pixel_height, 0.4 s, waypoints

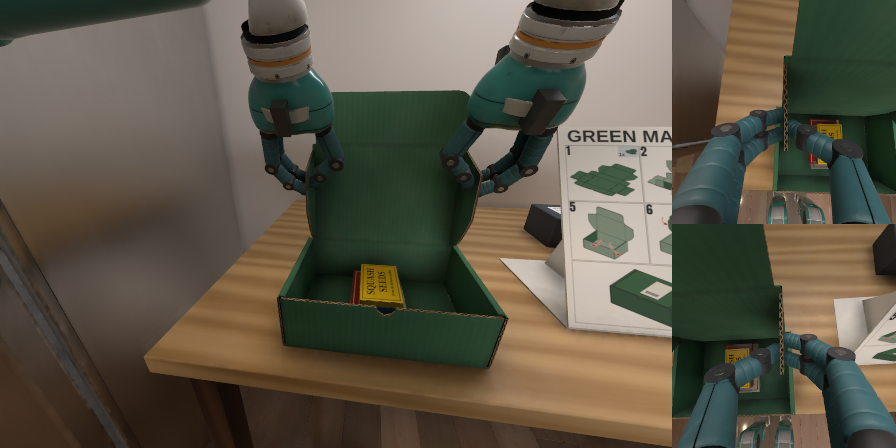R 185 72 315, 7 85 52, 99 0 -13, 0, tips 0 -9 141, 12 6 144, -12 5 143. L -40 78 344, 7 85 52, 99 0 -14, 0, tips 0 8 141, 12 -7 144, -12 -5 144. Base. Head 8 23. Camera 271, 0 39 92, 100 0 0

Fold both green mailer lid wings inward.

R471195184515513502500t500520488i500482490m500482491 L310193180515487495500t500480488i500517491m500519490 B500500500 E499500
